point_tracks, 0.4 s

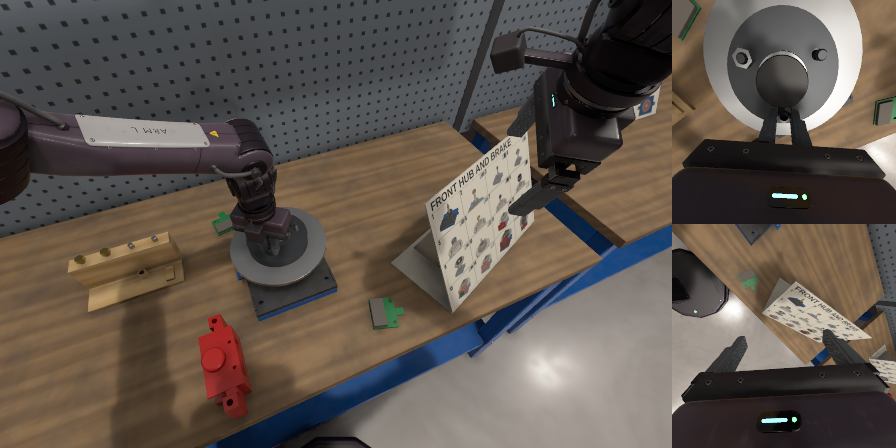R 234 -74 400, 0 38 92, 19 -91 38, 110. L -149 53 707, 0 63 77, 97 19 -16, 18. Base. Head 0 50. Camera 716, 0 -64 -77
0: (589.4, 92.4, 0.289)
1: (520.6, 210.4, 0.375)
2: (517.6, 124.6, 0.424)
10: (258.7, 211.4, 0.614)
11: (276.9, 248.4, 0.704)
12: (260.9, 245.0, 0.710)
base: (0.000, 0.000, 0.000)
head: (-0.001, 0.879)

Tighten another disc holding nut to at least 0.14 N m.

0: (588.9, 92.2, 0.289)
1: (520.2, 210.2, 0.376)
2: (517.3, 124.4, 0.425)
10: (258.9, 211.4, 0.615)
11: (272.1, 249.2, 0.704)
12: (266.1, 244.4, 0.712)
